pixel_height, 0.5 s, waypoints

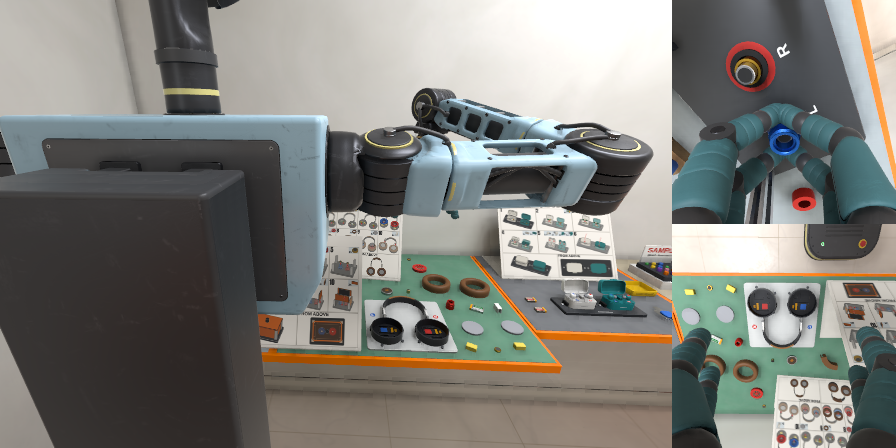R 198 211 664, 0 100 0, -100 0 3, 112, tips 19 -66 131, 19 66 131, -19 66 131, -19 -66 131. L -506 557 740, -5 100 0, -50 -3 -86, 0, tips 19 1 129, 19 -6 131, -19 -4 131, -19 6 131. Base. Camera 590, 0 35 94, 100 0 0

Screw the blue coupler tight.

R422209380i500500500 L159315034503452500508t499511503i500493500m500492501r500505500
